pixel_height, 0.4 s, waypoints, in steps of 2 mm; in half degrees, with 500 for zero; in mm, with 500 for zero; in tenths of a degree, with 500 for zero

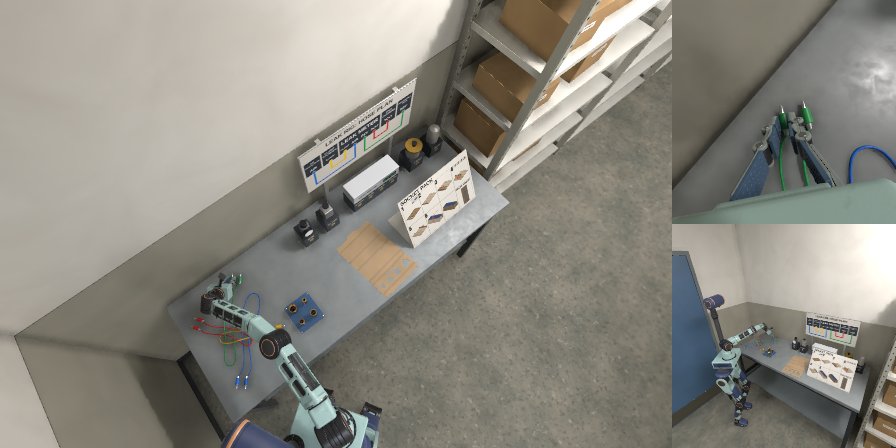R -606 1827 476, 1 83 56, 100 0 -1, 14. Base. Camera 2737, -5 92 38, 100 6 0

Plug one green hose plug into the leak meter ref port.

R222286518511492502486 B500500500
